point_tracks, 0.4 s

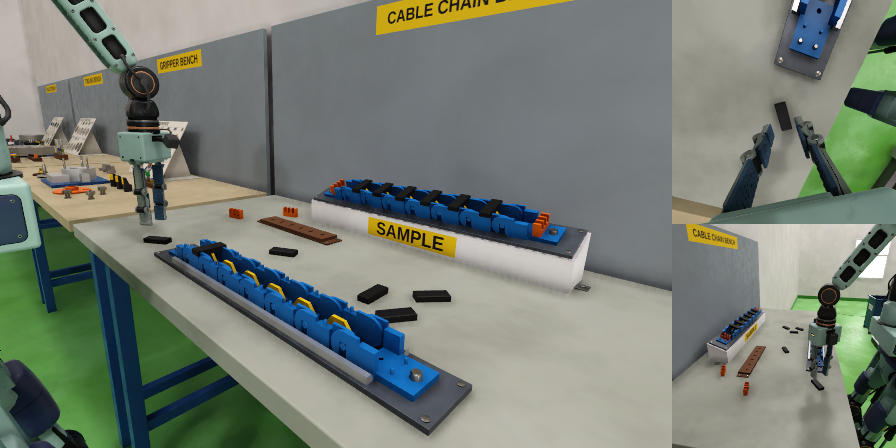R -421 -25 869, -3 96 27, -19 26 -95, 39. Base. Camera 282, 2 -96 -26
0: (146.3, 159.6, 0.837)
1: (160.0, 209.3, 0.897)
2: (143.4, 215.3, 0.841)
base: (0.000, 0.000, 0.000)

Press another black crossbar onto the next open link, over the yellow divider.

0: (148.6, 170.3, 0.842)
1: (162.2, 219.0, 0.902)
2: (145.6, 225.6, 0.847)
